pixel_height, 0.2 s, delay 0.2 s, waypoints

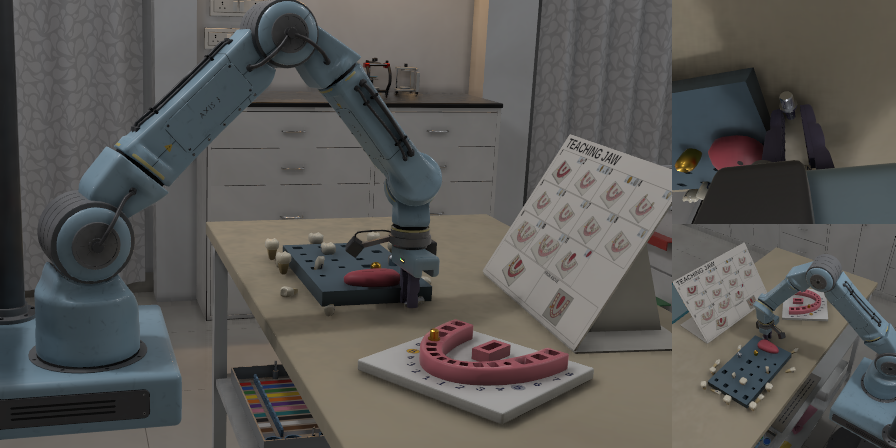R 134 478 1537, 0 100 0, 32 0 -95, 17. Base. Camera 494, 1 23 97, 100 -3 0

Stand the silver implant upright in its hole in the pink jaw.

R407298013500500500500 B500499500
